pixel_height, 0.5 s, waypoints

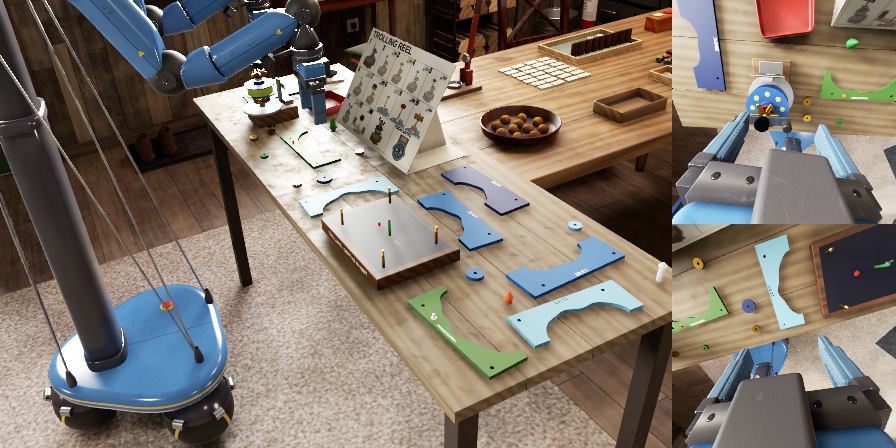R -101 584 1389, 0 100 0, 32 0 -95, 94. L -266 595 1896, 0 100 0, 31 0 -95, 94. Base. Camera 830, -4 54 84, 100 8 0

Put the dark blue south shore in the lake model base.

R312109246 L256039234500500500500
